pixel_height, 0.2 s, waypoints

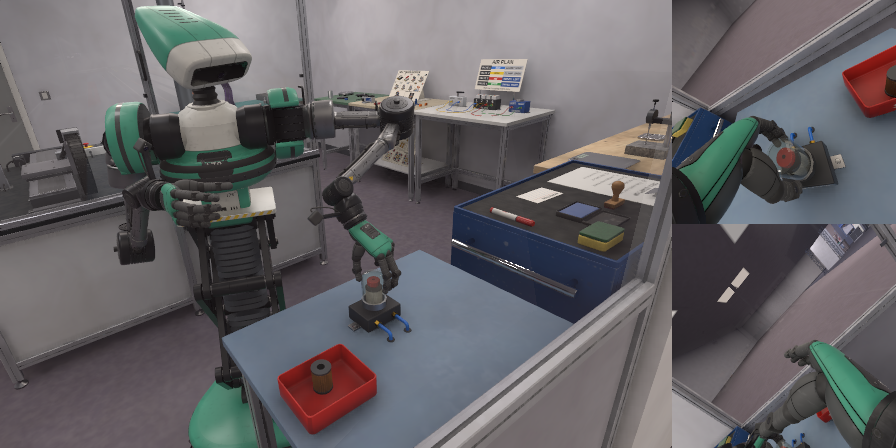R -243 258 752, 100 4 4, 4 -9 -100, 96, tips 15 -12 123, 21 106 124, 4 106 125, -13 107 122, -28 104 102. L 48 513 804, -2 100 -2, -78 -1 63, 62, tips 15 -8 124, 23 -85 126, 6 -85 125, -10 -40 66, -21 -39 59. Base. Camera 611, -3 41 91, 100 7 0

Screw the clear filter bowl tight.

R219193353t500500500 L372281096502443500500t501501500i500500500m500500500r500500500l501500500 B500500500
